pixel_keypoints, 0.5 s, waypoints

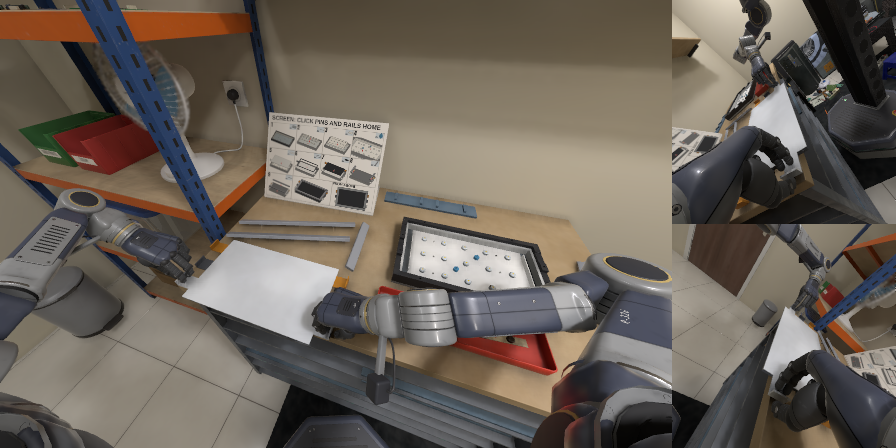R -10 226 477, -12 65 75, -90 -39 19, 15, tips 15 32 124, 23 62 125, 6 62 125, -10 40 66, -21 39 60. L -399 131 572, 16 71 68, -96 -4 27, 15, tips 15 -32 124, 24 -61 125, 6 -62 125, -10 -40 66, -22 -39 59. Base. Camera 513, 0 -73 -68

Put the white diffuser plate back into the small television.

R502627502500661503489652500t500504500i500496500m500496500r500500500l500500500 L310531502341575500348576504t500496500i500503500m500505500r500500500l500500500 B500500500
